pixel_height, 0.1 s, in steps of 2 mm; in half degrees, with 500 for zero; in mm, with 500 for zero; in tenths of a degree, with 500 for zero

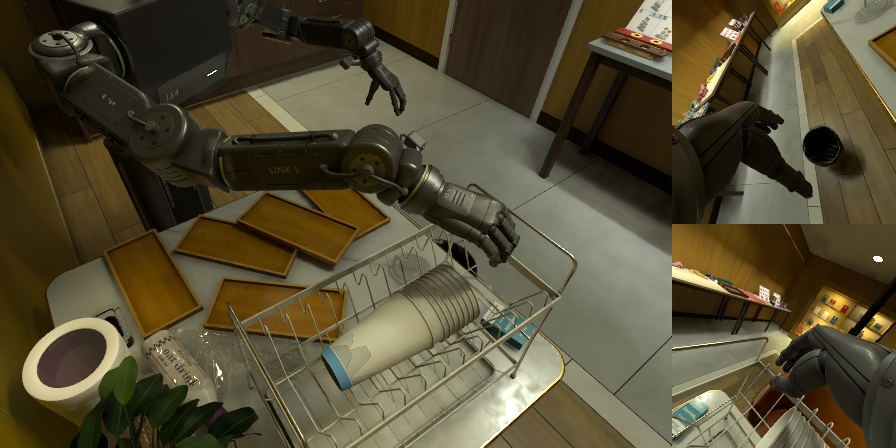R 208 425 380, 48 88 -1, 75 -42 -51, 14, tips 13 26 104, 18 53 105, 3 52 105, -11 53 102, -23 55 92. L 132 627 1080, 0 100 0, -85 0 53, 81, tips 13 10 103, 18 -89 104, 3 -89 105, -11 -90 102, -24 -88 86. Base. Camera 1509, 0 71 70, 100 0 0

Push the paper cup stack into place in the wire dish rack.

R488246537500500500499t500500500i500500500m500499500r500500500l500500500 L382106441 B500500500
